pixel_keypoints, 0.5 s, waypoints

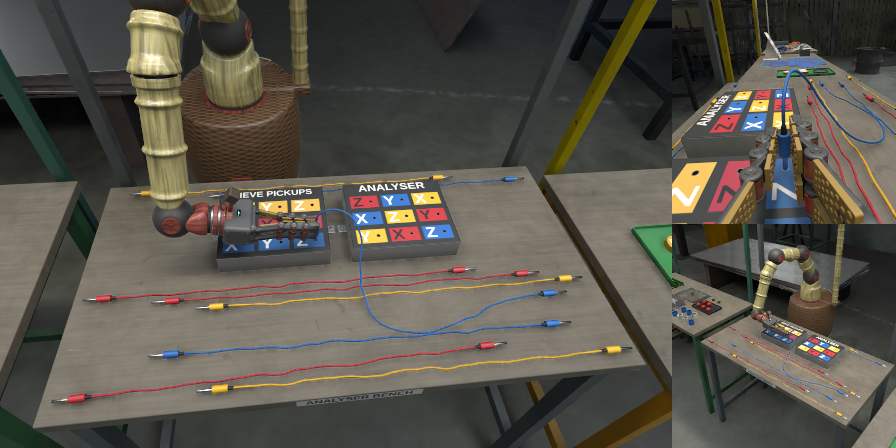R -58 4 941, 97 6 22, 10 75 -65, 13. Base. Camera 809, 3 -66 -75

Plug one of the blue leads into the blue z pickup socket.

R417503513472504510473514519 B500500500
